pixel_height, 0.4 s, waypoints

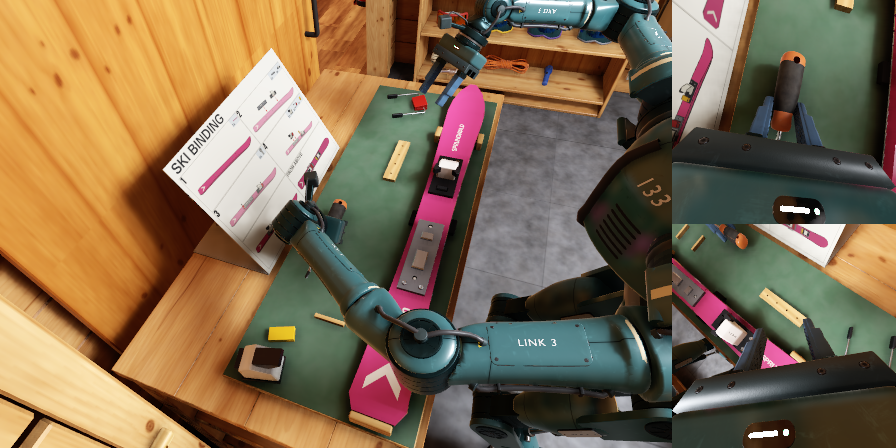R 185 579 850, -56 76 -31, -48 0 88, 52. L -64 701 566, 20 79 58, 93 2 -36, 30. Base. Camera 745, -5 77 63, 100 7 0

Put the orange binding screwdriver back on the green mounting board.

R432093166 L329229032499499499470 B500500500
